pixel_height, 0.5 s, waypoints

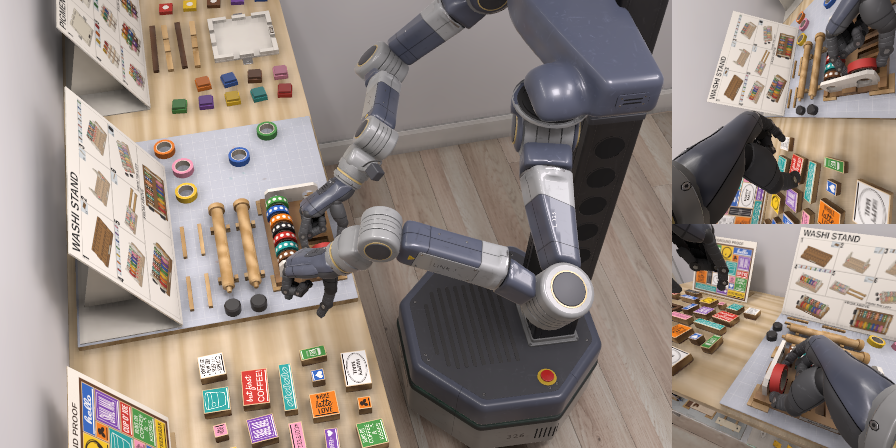R -50 1409 1119, 1 85 -52, -98 -10 -20, 26, tips 15 19 124, 16 74 125, 7 45 62, -10 43 56, -22 42 51. L -76 1314 928, -19 94 -29, 83 0 -55, 34, tips 15 -13 124, 15 -80 126, 6 -44 74, -10 -40 66, -21 -39 60. Base. Camera 1476, -1 77 64, 100 2 0

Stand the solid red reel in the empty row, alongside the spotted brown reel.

R321249062501502500485t501516497i501484497m500500500r500499500l501499501 L304301161500500500501t500499500i500499500m500500499r500500499l500500500 B500500500
